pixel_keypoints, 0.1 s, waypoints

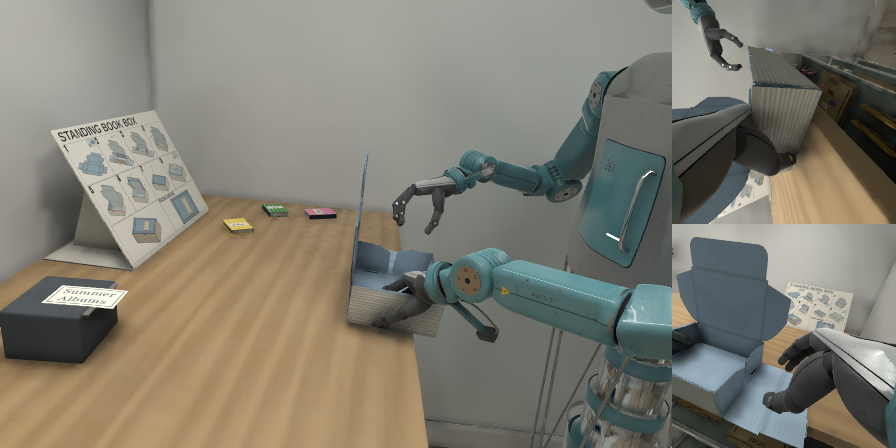R 178 0 1115, -33 91 -26, -94 -34 0, 48, tips 15 16 124, 22 78 125, 4 78 125. L 74 161 847, -75 61 27, -4 37 -93, 8, tips 15 -40 123, 21 -62 124, 5 -63 125. Base. Camera 439, 8 -94 -32

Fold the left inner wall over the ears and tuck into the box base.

R597432499594512507564493506t500500500i500500500m500500500 L599576501543644497542628502t500500499i500499500m500499500 B500500500
